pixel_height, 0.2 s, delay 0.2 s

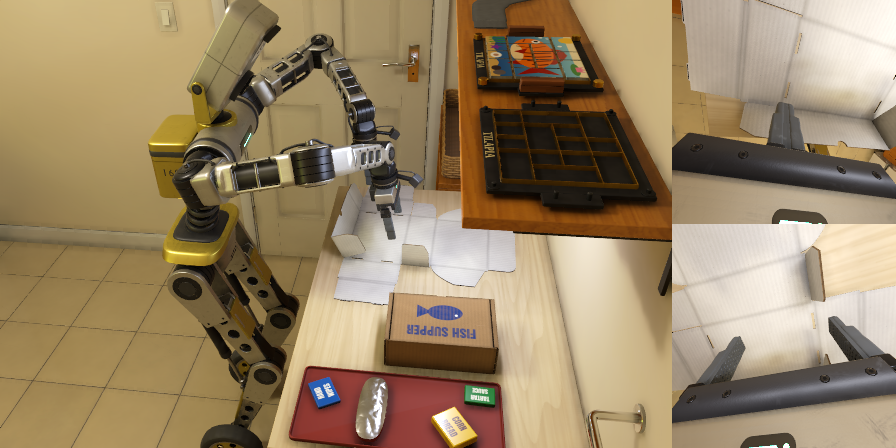R 121 958 1368, 19 98 -2, -21 2 -98, 110. L 64 957 1579, 9 99 -15, -22 -13 -97, 0. Base. Camera 1060, -2 57 82, 100 4 0

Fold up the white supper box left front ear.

R390226063496501494500 L343181082498501514500 B500500500
